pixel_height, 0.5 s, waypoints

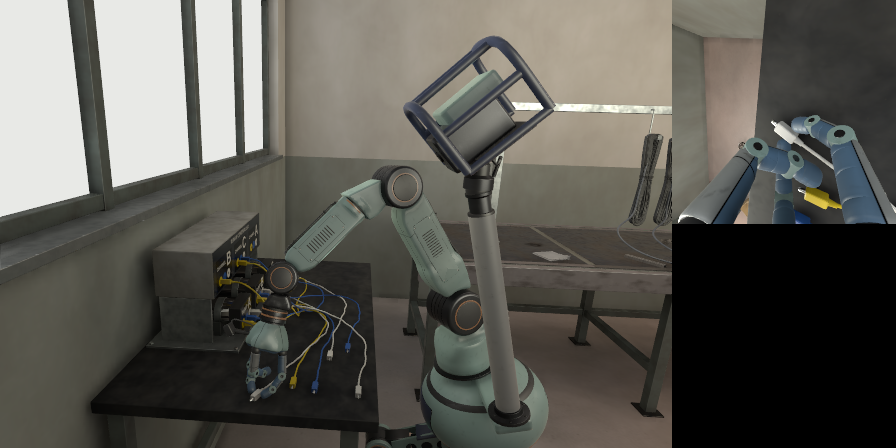R -160 580 804, -19 91 -37, 41 41 81, 28, tips 0 28 102, 16 9 147, -17 9 147. Base. Camera 599, 1 24 97, 100 -3 0

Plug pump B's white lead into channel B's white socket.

R255389019500500500477t500500500i484492496m518490495 B500500500
